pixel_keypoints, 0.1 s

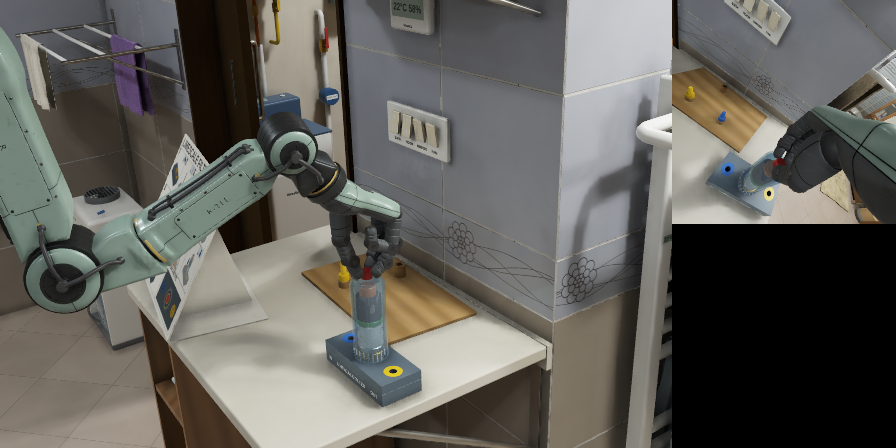R 46 65 1240, 7 92 39, 87 -25 43, 9, tips 20 40 149, 31 70 150, 8 68 150, -14 50 70. Base. Camera 753, -7 -92 -39

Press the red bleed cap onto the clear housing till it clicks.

R525453500523563501534557498t500502500i500499500m500499500r500500499 B500500500
